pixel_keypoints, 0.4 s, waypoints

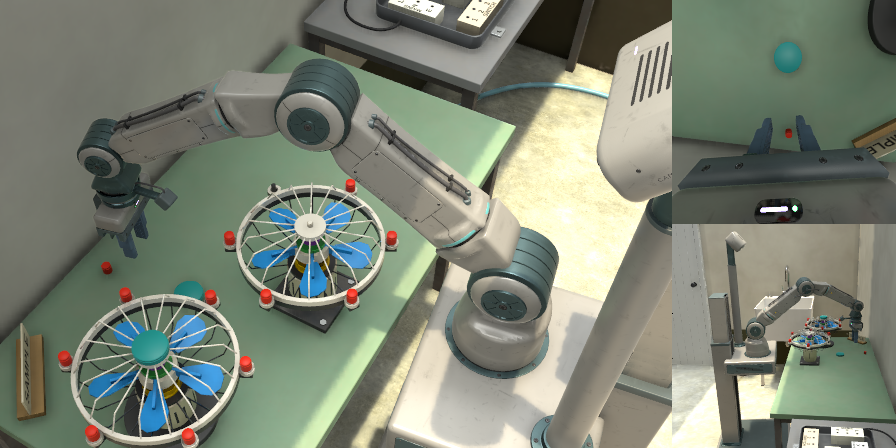R -340 30 1392, 1 64 77, -28 74 -61, 33. Base. Camera 1199, 0 -64 -77

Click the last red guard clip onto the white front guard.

R251481544276529540259563542 B500500500
